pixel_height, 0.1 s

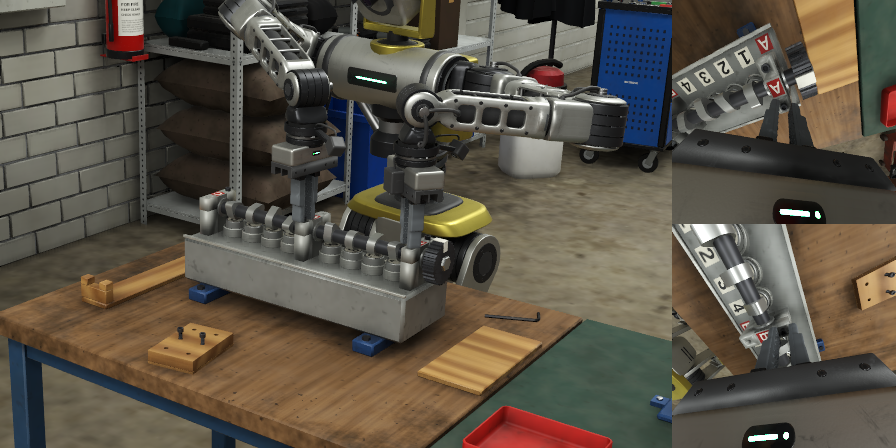R -33 556 1734, 0 100 0, -66 0 -75, 15. L 137 555 1620, 0 100 -1, 35 0 -94, 15. Base. Camera 738, 1 31 95, 100 -4 0

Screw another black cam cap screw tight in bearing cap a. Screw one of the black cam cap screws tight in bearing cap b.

R303212182500501500508 L410237183500502500508 B500500500
